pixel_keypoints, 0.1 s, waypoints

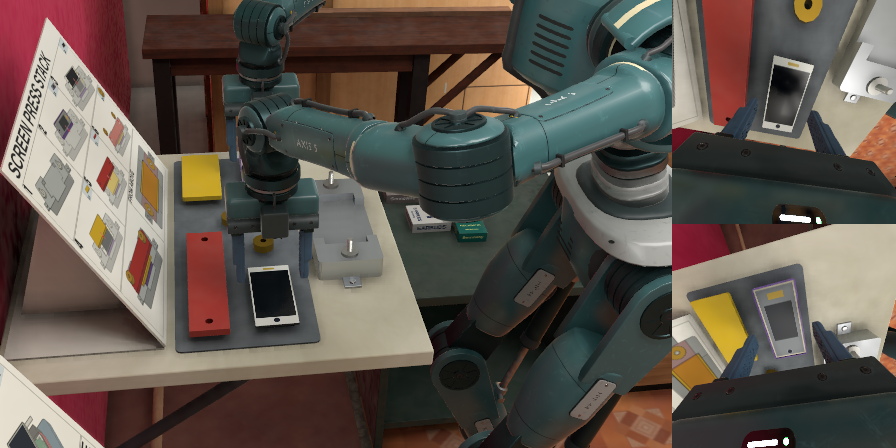R -116 -114 1395, -4 83 56, 99 -6 15, 76. L -82 57 1153, -3 83 56, 99 -6 15, 70. Base. Camera 759, 3 -82 -57

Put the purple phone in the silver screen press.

R422310512393416511453411511 L435475514469586513401594514 B500500500
